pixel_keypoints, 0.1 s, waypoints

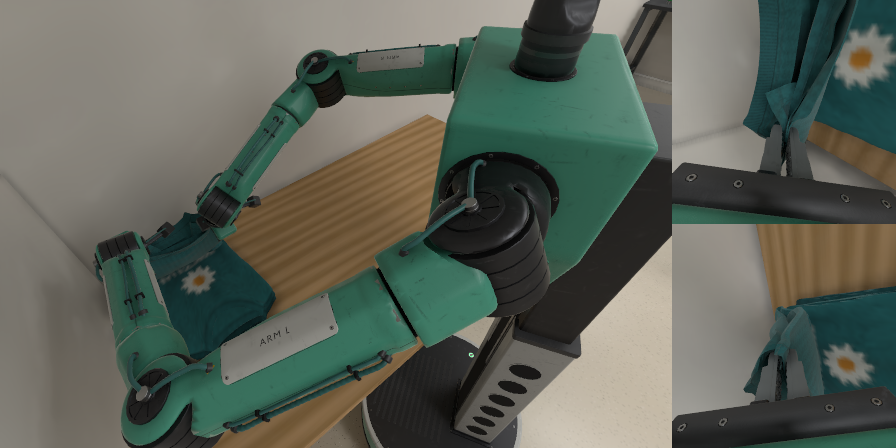R -328 -3 950, -38 16 91, 51 86 6, 7. L -486 91 866, -38 16 91, 50 87 5, 6. Base. Camera 884, -5 -70 -72

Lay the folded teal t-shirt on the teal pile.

R382487498376494499380502498 L296550498305561498302551499 B500500501
